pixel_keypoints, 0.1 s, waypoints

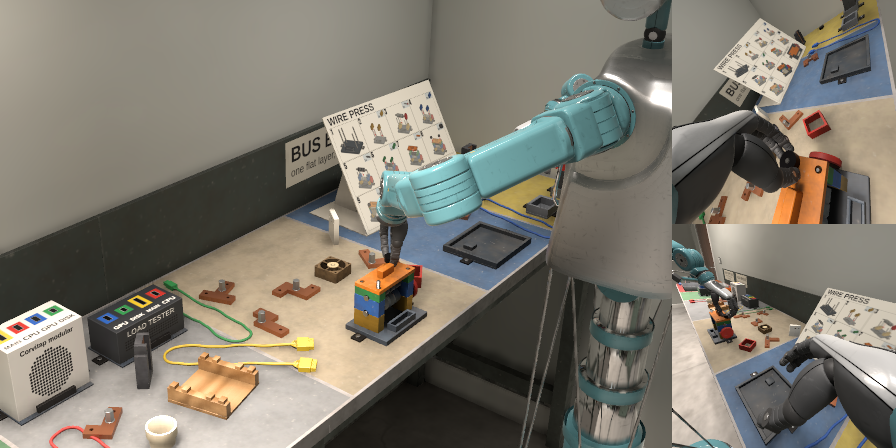R 441 -132 2114, -10 98 -15, -99 -8 13, 72, tips 15 3 124, 24 90 126, 7 90 125. L 113 64 1860, -1 90 44, 16 44 -89, 22, tips 15 -29 124, 24 -65 126, 6 -66 125. Base. Camera 1002, 1 -90 -44

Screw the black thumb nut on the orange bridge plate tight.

R693339500711416500667411500t500500500i500501500m500500500 L557466500554550503555542497t501485495i499510497m499508497 B500500500
